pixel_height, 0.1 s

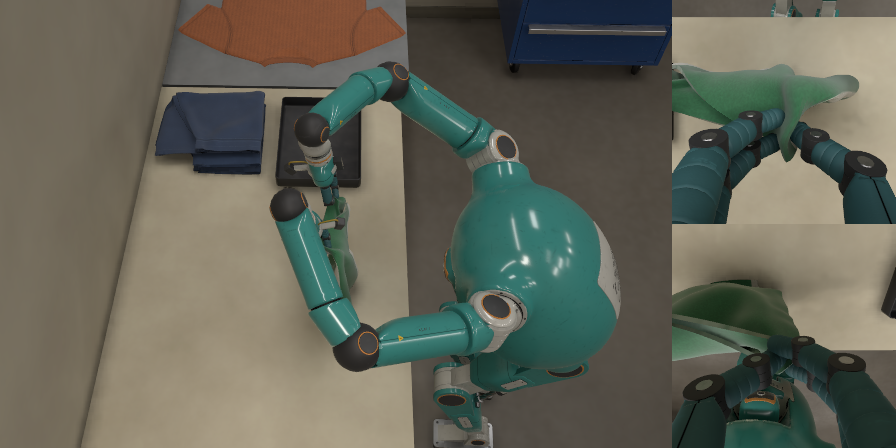R -13 1372 1059, 16 99 1, -3 0 100, 0, tips 0 -7 144, 12 -4 143, -12 7 146. L -31 1374 917, 26 94 21, 2 21 -98, 2, tips 0 12 147, 12 -7 147, -12 -8 147. Base. Camera 1651, 0 81 58, 100 0 0

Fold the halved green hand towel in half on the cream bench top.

R331199269500500500500t500511495i500496498m500490495 L321248277500500500498t500481491i500513494m500513494
